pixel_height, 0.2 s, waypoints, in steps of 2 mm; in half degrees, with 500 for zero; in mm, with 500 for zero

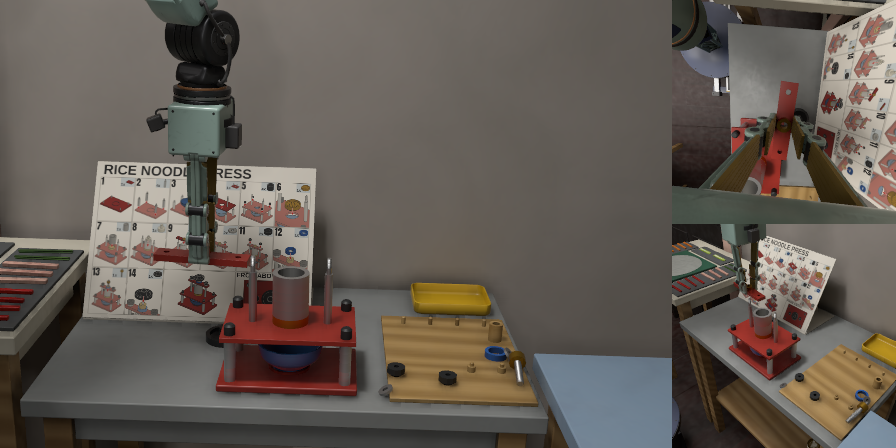R -206 452 1322, -2 100 1, 8 -1 100, 31. Camera 1406, 1 30 96, 100 -3 0

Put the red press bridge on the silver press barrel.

R245222502499496498489
